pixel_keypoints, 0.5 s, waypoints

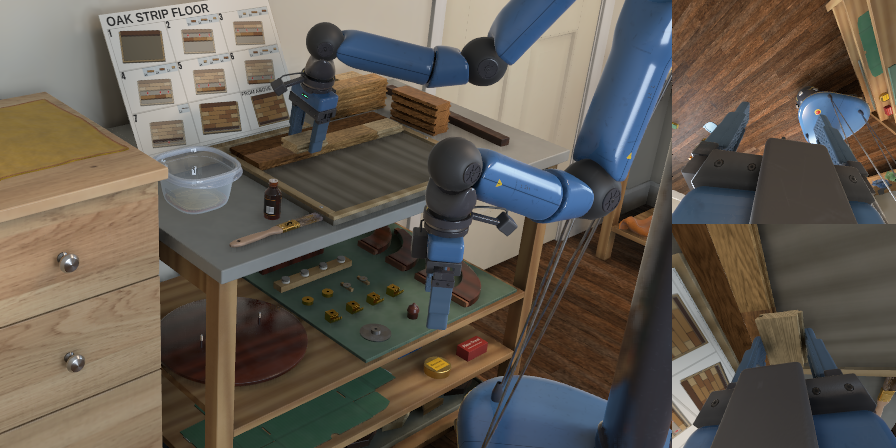R -64 -179 2011, -19 80 57, 64 54 -54, 57. L 149 116 1430, -7 89 45, 7 -45 89, 94. Base. Camera 1626, 7 -89 -45

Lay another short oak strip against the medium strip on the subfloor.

R465321478445385478465410480 L608508500 B500500500
